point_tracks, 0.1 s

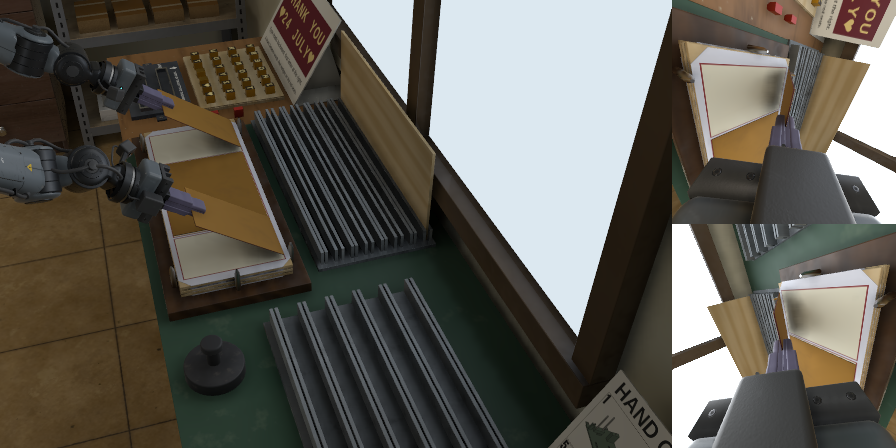R -245 -28 1392, 78 29 56, -55 74 38, 1. L -355 -250 1660, 78 29 56, 55 -74 -38, 1. Base. Camera 1021, 0 -77 -64
0: (132.5, 185.7, 1.324)
1: (198.3, 202.7, 1.388)
2: (192.6, 211.6, 1.396)
10: (111.9, 81.1, 1.594)
11: (167.8, 99.6, 1.657)
12: (163.2, 107.5, 1.664)
base: (0.000, 0.000, 0.000)

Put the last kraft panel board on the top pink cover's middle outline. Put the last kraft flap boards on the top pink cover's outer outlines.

0: (133.2, 189.0, 1.329)
1: (201.9, 200.9, 1.388)
2: (189.9, 219.5, 1.404)
10: (112.8, 84.8, 1.599)
11: (171.2, 98.2, 1.656)
12: (161.6, 114.9, 1.673)
